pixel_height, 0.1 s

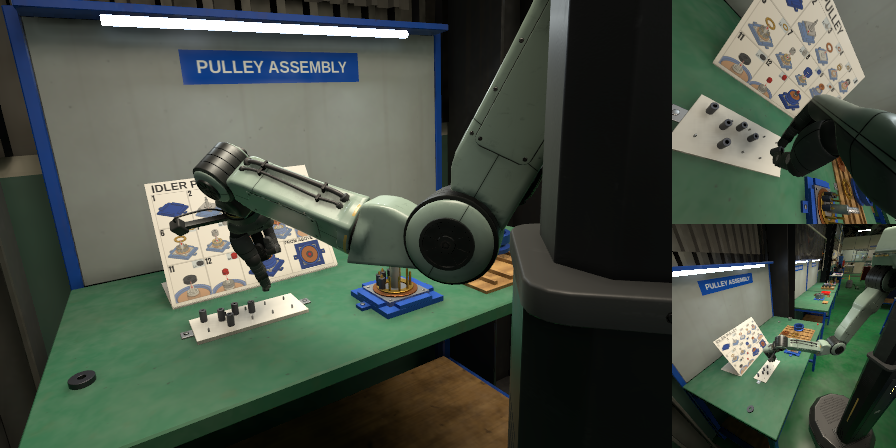R -161 273 733, 23 97 10, -20 -5 98, 1, tips 20 42 148, 22 70 150, 8 53 80, -13 49 72. Base. Camera 352, -2 23 97, 100 7 0

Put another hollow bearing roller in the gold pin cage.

R280263103499485499499t501510497i501491497m500500497r500501497 B500500500
